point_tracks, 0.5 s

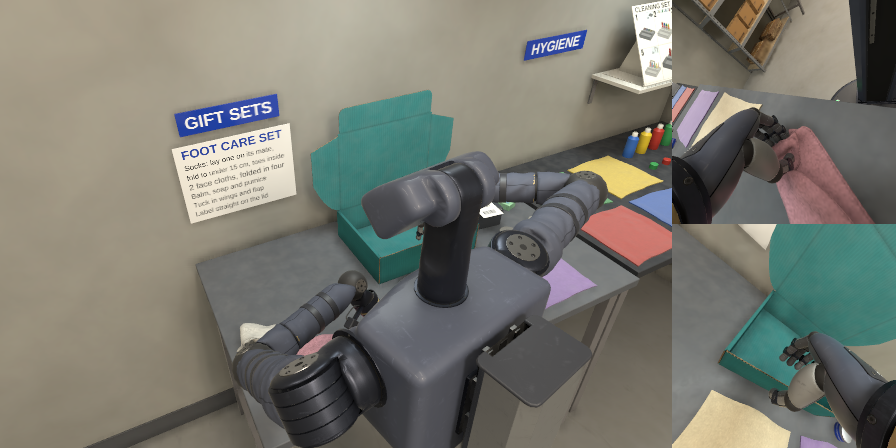R 222 17 1378, 4 81 58, -42 -51 75, 46, tips 15 16 124, 21 78 126, 4 78 125, -13 78 122, -27 80 109. L 135 330 1242, -2 81 59, -97 -15 17, 23, tips 16 -33 121, 21 -68 124, 4 -74 124, -13 -73 122, -28 -75 110. Base. Camera 1809, -3 -81 -58
0: (414.0, 193.8, 1.308)
1: (417.9, 235.1, 1.353)
2: (405.5, 223.1, 1.403)
3: (0.015, 0.016, 0.124)
4: (0.021, 0.078, 0.126)
5: (0.004, 0.078, 0.125)
6: (-0.013, 0.078, 0.122)
7: (-0.027, 0.080, 0.109)
10: (390.8, 317.8, 1.171)
11: (378.7, 348.0, 1.246)
12: (395.0, 351.2, 1.238)
13: (0.016, -0.033, 0.121)
14: (0.021, -0.068, 0.124)
15: (0.004, -0.074, 0.124)
16: (-0.013, -0.073, 0.122)
17: (-0.028, -0.075, 0.110)
base: (0.000, 0.000, 0.000)

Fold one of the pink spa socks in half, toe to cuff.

0: (414.1, 193.7, 1.308)
1: (417.9, 235.1, 1.353)
2: (405.6, 223.1, 1.403)
4: (0.021, 0.077, 0.126)
5: (0.004, 0.077, 0.125)
6: (-0.012, 0.078, 0.122)
10: (390.7, 319.0, 1.173)
11: (377.9, 349.0, 1.248)
12: (395.6, 352.4, 1.240)
13: (0.015, -0.026, 0.124)
14: (0.021, -0.069, 0.125)
15: (0.004, -0.069, 0.125)
16: (-0.013, -0.068, 0.122)
17: (-0.028, -0.070, 0.110)
